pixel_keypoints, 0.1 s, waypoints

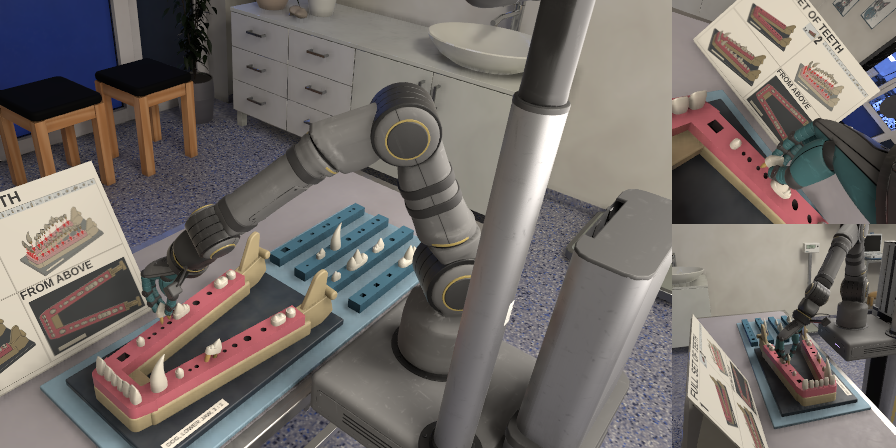R -286 137 1013, -7 84 54, -84 -34 41, 8, tips 13 29 105, 20 50 106, 5 50 106. Base. Camera 1608, 7 -84 -54

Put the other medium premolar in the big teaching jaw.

R320539503332629505323622501t501508497i499496499m500496498 B501500500
